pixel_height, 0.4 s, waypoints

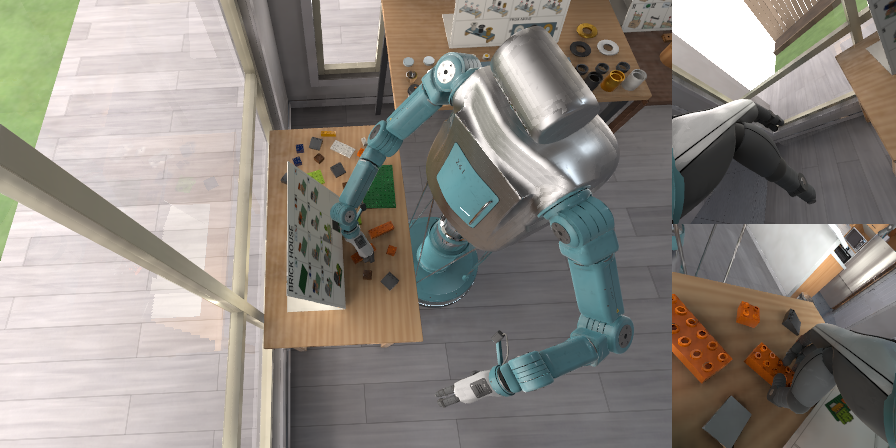R 70 1317 409, 0 100 0, 57 0 -82, 8, tips 18 30 106, 18 62 107, 6 44 73. L 293 1050 -31, 0 100 0, 89 0 45, 96, tips 15 12 123, 21 -106 124, 4 -106 125. Base. Camera 1332, -2 93 37, 100 2 0

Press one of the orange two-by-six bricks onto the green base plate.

R362252019500499500492t499505498i501495498m500500496 L458385282 B500500500
